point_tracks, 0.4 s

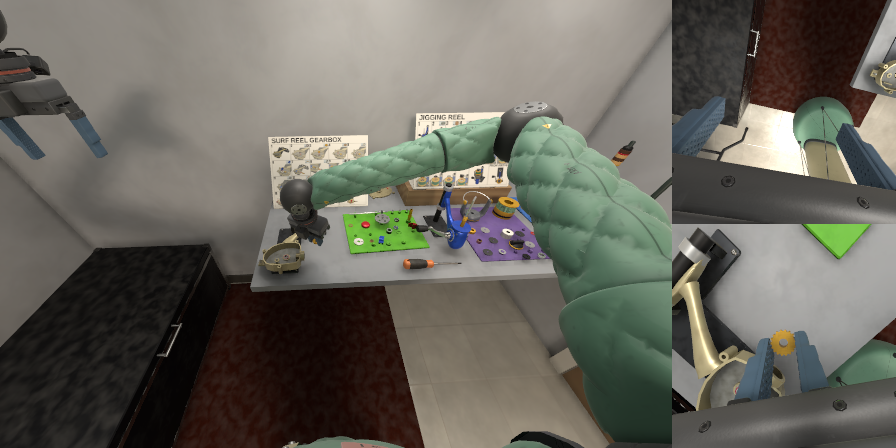R -65 51 735, 13 56 82, 87 33 -37, 22. L -534 -144 456, 0 75 66, 100 -4 5, 110. Base. Head -4 41. Camera 1426, 0 -75 -66
0: (305.6, 217.0, 0.637)
1: (309.1, 236.7, 0.743)
2: (320.2, 241.3, 0.728)
10: (9.7, 80.0, 0.377)
11: (100.4, 149.4, 0.460)
12: (30.8, 151.2, 0.453)
base: (0.000, 0.000, 0.000)
head: (-0.070, 0.724)

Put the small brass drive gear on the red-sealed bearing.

0: (271.8, 224.4, 0.635)
1: (283.9, 244.6, 0.736)
2: (288.5, 247.4, 0.727)
10: (9.2, 79.9, 0.377)
11: (100.1, 149.4, 0.460)
12: (30.5, 151.2, 0.453)
